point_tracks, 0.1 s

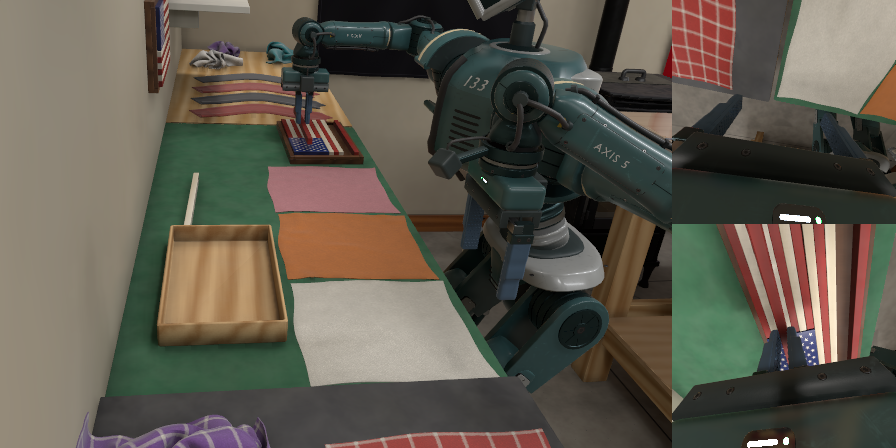R -83 -262 1615, -8 90 43, 98 -1 20, 11. L 182 46 780, -8 90 43, -16 -44 88, 110. Base. Camera 535, 8 -90 -43
0: (304.5, 68.9, 1.564)
1: (295.6, 117.3, 1.612)
2: (307.8, 117.6, 1.618)
10: (505.9, 167.9, 0.729)
11: (467.9, 236.7, 0.838)
12: (508.1, 290.3, 0.723)
base: (0.000, 0.000, 0.000)

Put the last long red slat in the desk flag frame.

0: (318.3, 68.4, 1.571)
1: (310.0, 116.6, 1.620)
2: (321.1, 116.7, 1.626)
10: (505.9, 167.8, 0.728)
11: (467.9, 236.6, 0.838)
12: (508.1, 290.2, 0.723)
